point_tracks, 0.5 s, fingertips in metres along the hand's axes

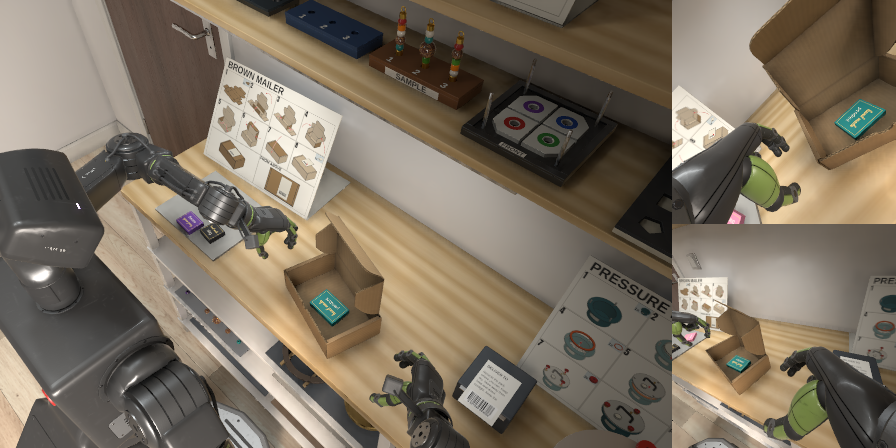R 96 277 945, -52 21 83, 60 -60 53, 71, tips 15 4 124, 24 90 126, 6 90 125, -10 41 66, -22 39 59. L -140 57 1237, 0 66 75, -83 41 -36, 48, tips 15 -18 124, 24 -80 125, 6 -81 125, -10 -40 65, -21 -39 59. Base. Camera 1876, 0 -66 -75
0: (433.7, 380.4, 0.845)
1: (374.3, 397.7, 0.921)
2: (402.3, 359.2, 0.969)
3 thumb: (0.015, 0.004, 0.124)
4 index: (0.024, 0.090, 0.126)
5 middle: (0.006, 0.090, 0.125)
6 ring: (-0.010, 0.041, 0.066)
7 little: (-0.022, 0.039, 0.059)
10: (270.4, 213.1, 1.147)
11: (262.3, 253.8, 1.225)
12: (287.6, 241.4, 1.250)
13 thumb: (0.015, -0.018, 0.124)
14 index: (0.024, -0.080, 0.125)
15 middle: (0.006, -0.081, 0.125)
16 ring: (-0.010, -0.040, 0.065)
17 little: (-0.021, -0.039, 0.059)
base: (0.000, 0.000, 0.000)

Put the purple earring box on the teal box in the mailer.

0: (433.4, 380.4, 0.845)
1: (374.0, 397.9, 0.920)
2: (402.1, 359.1, 0.969)
3 thumb: (0.014, 0.003, 0.125)
4 index: (0.024, 0.090, 0.125)
7 little: (-0.021, 0.039, 0.059)
10: (236.2, 192.8, 1.197)
11: (230.0, 234.1, 1.273)
12: (256.0, 220.5, 1.302)
13 thumb: (0.015, -0.012, 0.124)
14 index: (0.023, -0.081, 0.125)
